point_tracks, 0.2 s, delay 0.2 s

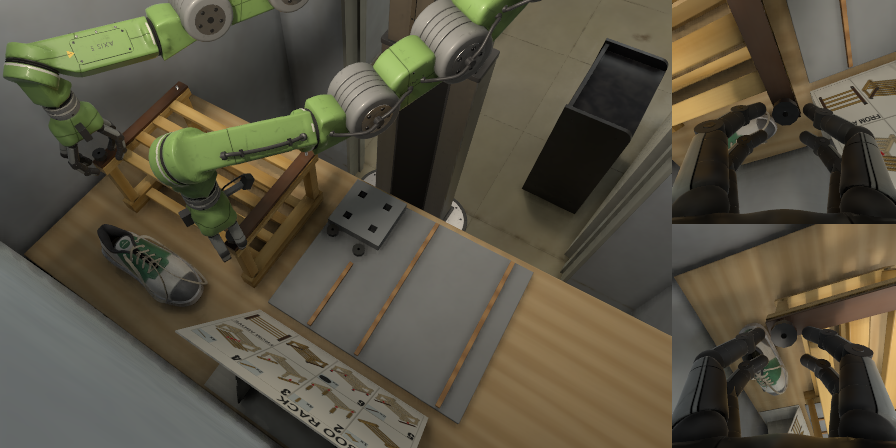R -503 -143 1034, 5 49 87, 74 -60 30, 41, tips 18 -28 147, 18 28 147, -18 28 147, -18 -28 147. L -213 27 924, 4 50 87, 57 70 -43, 40, tips 19 28 147, 18 -28 146, -18 -28 147, -18 28 146. Base. Camera 1024, -4 -49 -87
0: (72.4, 118.8, 0.930)
1: (88.9, 164.7, 1.025)
2: (113.9, 148.9, 1.043)
3: (0.018, -0.028, 0.147)
4: (0.018, 0.028, 0.147)
5: (-0.018, 0.028, 0.147)
6: (-0.018, -0.028, 0.147)
10: (207.1, 204.2, 0.820)
11: (231.8, 248.6, 0.911)
12: (217.1, 226.2, 0.937)
13: (0.019, 0.028, 0.147)
14: (0.018, -0.028, 0.146)
15: (-0.018, -0.028, 0.147)
16: (-0.018, 0.028, 0.146)
base: (0.000, 0.000, 0.000)

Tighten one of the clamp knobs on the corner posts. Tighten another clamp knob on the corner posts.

0: (77.1, 113.0, 0.937)
1: (103.8, 162.5, 1.026)
2: (107.5, 140.2, 1.056)
3: (0.018, -0.029, 0.147)
10: (213.4, 207.5, 0.816)
11: (245.9, 240.4, 0.918)
12: (214.6, 240.5, 0.921)
13: (0.019, 0.029, 0.147)
15: (-0.018, -0.027, 0.147)
16: (-0.018, 0.027, 0.146)
